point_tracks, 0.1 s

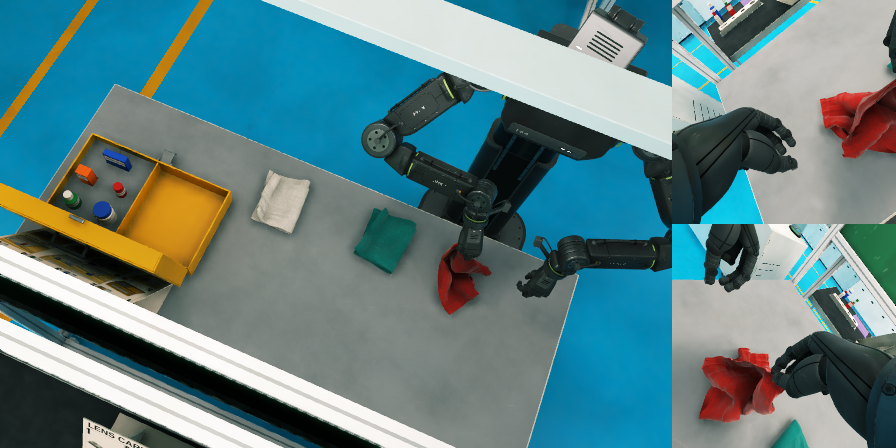R 363 71 1819, -5 27 96, -7 96 -27, 0, tips 16 38 102, 22 45 105, 3 42 103, -8 36 47, -18 35 43. L 517 155 1812, -8 2 100, 46 -89 5, 10, tips 11 -28 106, 23 -50 104, 5 -51 105, -8 -34 55, -18 -33 50. Base. Camera 1894, 6 -37 -93
0: (479.4, 238.0, 1.703)
1: (468.0, 245.2, 1.821)
2: (467.9, 252.3, 1.816)
3: (0.016, 0.038, 0.102)
4: (0.022, 0.045, 0.105)
5: (0.003, 0.042, 0.103)
6: (-0.008, 0.036, 0.047)
7: (-0.018, 0.035, 0.043)
10: (541.7, 283.2, 1.693)
11: (527.0, 275.0, 1.813)
12: (522.1, 285.0, 1.812)
13: (0.011, -0.028, 0.106)
14: (0.023, -0.050, 0.104)
15: (0.005, -0.051, 0.105)
16: (-0.008, -0.034, 0.055)
17: (-0.018, -0.033, 0.050)
base: (0.000, 0.000, 0.000)

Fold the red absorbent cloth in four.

0: (479.3, 237.9, 1.703)
1: (468.0, 245.2, 1.822)
2: (467.8, 252.3, 1.816)
3: (0.016, 0.056, 0.092)
4: (0.017, 0.033, 0.100)
5: (0.004, 0.034, 0.098)
6: (-0.009, 0.035, 0.047)
10: (538.7, 290.5, 1.711)
11: (522.5, 275.2, 1.828)
12: (516.9, 287.0, 1.830)
13: (0.012, -0.023, 0.105)
14: (0.021, -0.055, 0.105)
15: (0.005, -0.055, 0.105)
17: (-0.018, -0.033, 0.049)
